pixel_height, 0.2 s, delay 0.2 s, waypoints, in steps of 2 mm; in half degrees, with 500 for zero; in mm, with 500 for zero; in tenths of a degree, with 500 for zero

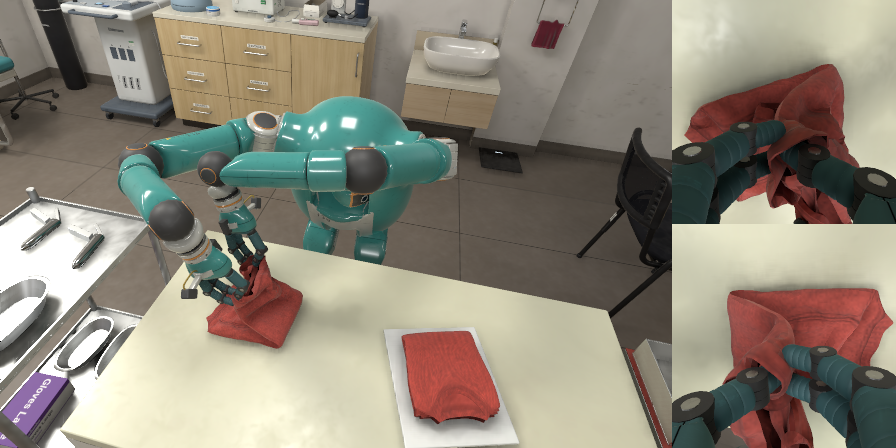R -178 668 543, 34 94 8, -92 31 24, 0, tips 0 -6 143, 12 6 144, -12 6 145. L -153 669 645, 28 94 -19, 81 -34 -47, 0, tips 0 5 141, 12 -7 144, -12 -7 145. Base. Camera 1545, 3 64 76, 100 -5 0

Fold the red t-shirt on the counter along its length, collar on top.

R233296436t500522487i500483492m500483492 L252261436500500500500t500481489i500516492m500517492 B500500500
